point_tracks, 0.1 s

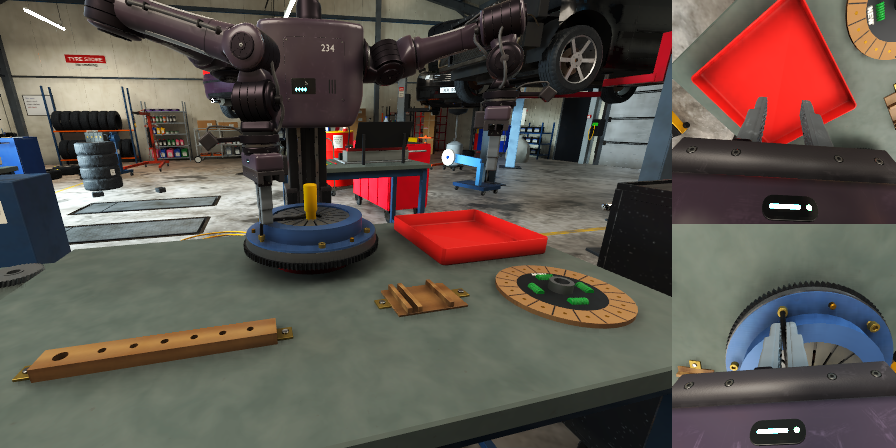R -134 -14 619, 1 95 30, -47 -26 84, 5. L 352 -136 732, 1 95 30, -45 27 -85, 37. Base. Camera 1135, -1 -96 -29
0: (259.6, 151.6, 0.583)
1: (266.8, 217.2, 0.608)
2: (263.0, 214.1, 0.630)
10: (497.9, 106.4, 0.696)
11: (490.1, 164.2, 0.708)
12: (491.0, 161.3, 0.756)
base: (0.000, 0.000, 0.000)

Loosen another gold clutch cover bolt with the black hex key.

0: (257.9, 151.7, 0.583)
1: (267.1, 216.4, 0.614)
2: (261.1, 214.4, 0.628)
10: (497.7, 106.3, 0.696)
11: (489.9, 164.1, 0.708)
12: (490.9, 161.3, 0.756)
